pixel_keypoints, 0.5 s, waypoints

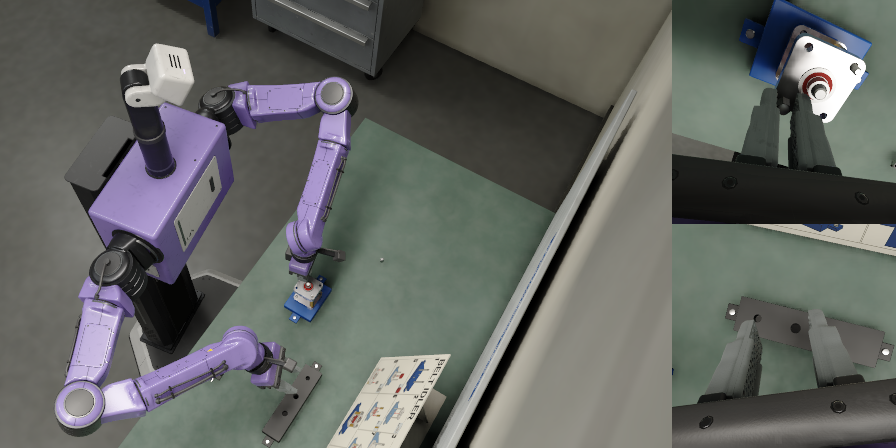R -105 367 1672, 49 49 72, -13 86 -49, 41. L -82 130 1846, -4 49 87, -33 82 -47, 14. Base. Camera 1775, 4 -49 -87

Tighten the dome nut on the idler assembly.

R426704500 L468541500472579502463566499 B500500500
